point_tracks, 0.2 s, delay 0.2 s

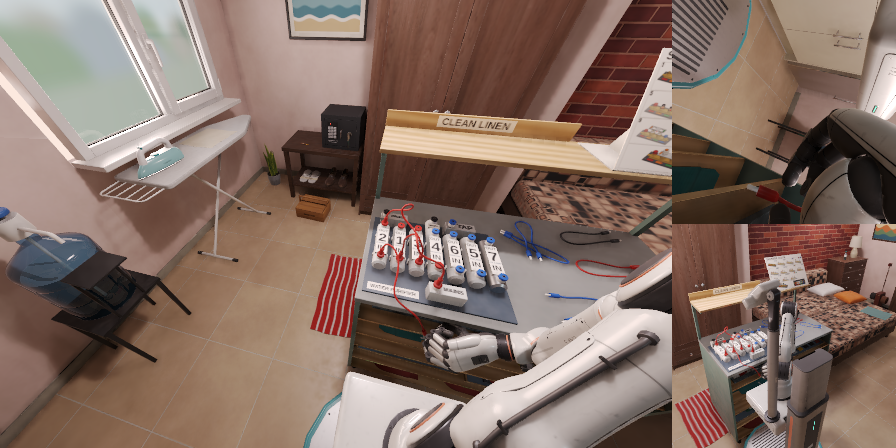R 316 362 748, -39 -13 91, -80 54 -26, 11, tips 25 44 155, 25 90 157, 9 62 106, -14 57 94, -30 55 85. Base. Head 14 43. Camera 1541, 0 -73 -69
0: (462.3, 355.6, 0.638)
1: (433.0, 328.3, 0.752)
2: (426.6, 334.5, 0.744)
3: (0.025, 0.044, 0.155)
4: (0.025, 0.090, 0.157)
5: (0.009, 0.062, 0.106)
6: (-0.014, 0.057, 0.094)
7: (-0.030, 0.055, 0.085)
base: (0.000, 0.000, 0.000)
head: (0.236, 0.757)

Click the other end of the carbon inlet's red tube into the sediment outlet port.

0: (459.9, 355.3, 0.645)
1: (430.6, 328.8, 0.758)
2: (424.4, 335.3, 0.750)
3: (0.025, 0.043, 0.155)
4: (0.025, 0.089, 0.157)
5: (0.009, 0.062, 0.105)
7: (-0.030, 0.056, 0.085)
